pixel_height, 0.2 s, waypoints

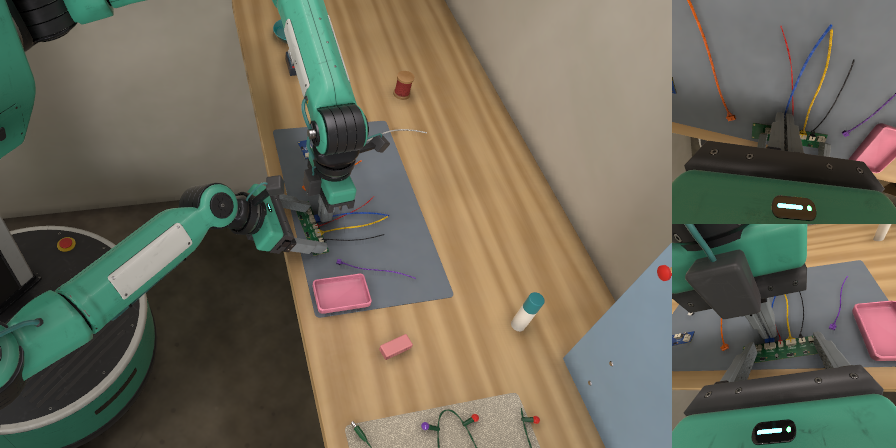R 42 854 647, 80 54 28, 33 0 -94, 85. L 69 855 681, -1 100 0, 34 0 -94, 2. Camera 870, 8 79 61, 99 -10 0

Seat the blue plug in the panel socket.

R309229007500500502500 L323212015500500500504
